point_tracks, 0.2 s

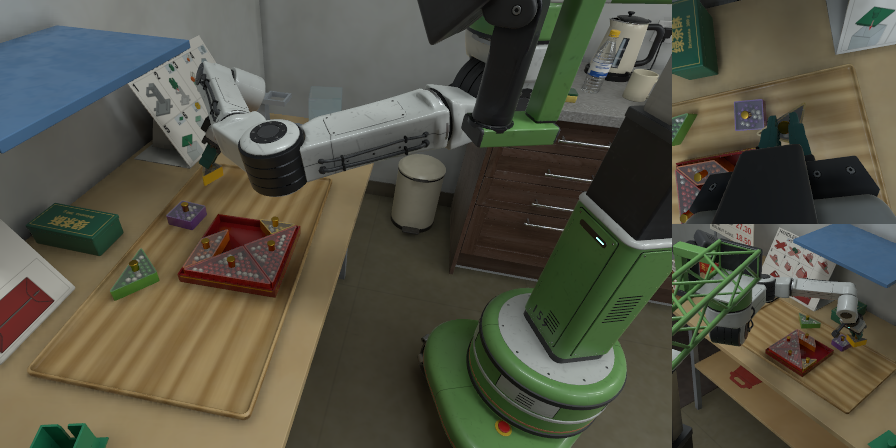R -319 -160 1018, -55 57 61, 21 -61 76, 17. Base. Camera 667, 4 -78 -63
0: (225.6, 124.1, 0.945)
1: (203.8, 162.3, 1.004)
2: (210.4, 155.1, 1.032)
base: (0.000, 0.000, 0.000)

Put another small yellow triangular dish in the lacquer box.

0: (228.5, 135.4, 0.903)
1: (208.3, 171.8, 0.974)
2: (212.8, 167.6, 0.989)
